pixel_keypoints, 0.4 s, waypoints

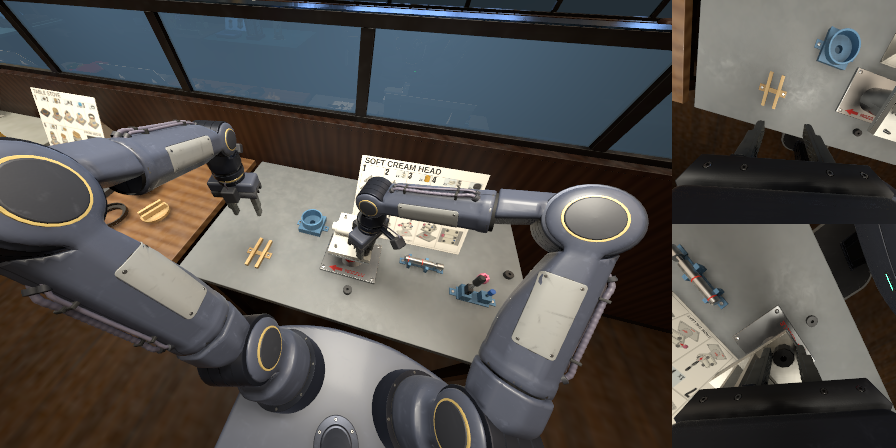R 85 78 659, 0 61 79, -71 56 -43, 34. L -251 -38 635, 0 61 79, 100 4 -4, 55. Base. Camera 743, 0 -61 -79

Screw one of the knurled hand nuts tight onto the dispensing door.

R532502500532532494524544506 L396430499 B500500500
